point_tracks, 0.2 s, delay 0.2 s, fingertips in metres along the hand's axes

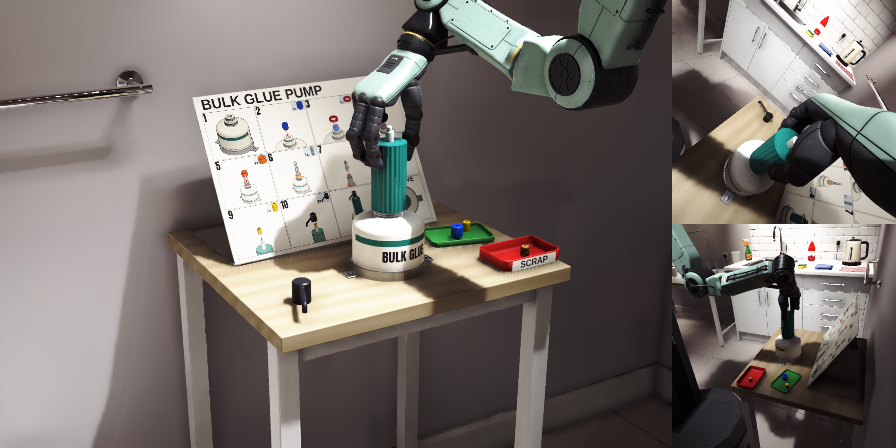R 86 -113 1517, 1 94 33, -81 20 -55, 50, tips 20 21 148, 31 90 150, 8 90 150, -13 52 67. Camera 607, -1 -94 -34
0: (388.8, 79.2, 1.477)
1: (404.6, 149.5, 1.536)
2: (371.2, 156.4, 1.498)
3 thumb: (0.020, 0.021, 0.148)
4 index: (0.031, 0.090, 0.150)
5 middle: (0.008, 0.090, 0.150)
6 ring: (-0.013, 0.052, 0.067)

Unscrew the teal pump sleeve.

0: (388.8, 79.3, 1.477)
1: (404.1, 149.5, 1.536)
2: (371.7, 156.5, 1.498)
3 thumb: (0.020, 0.020, 0.148)
4 index: (0.030, 0.090, 0.150)
5 middle: (0.008, 0.091, 0.150)
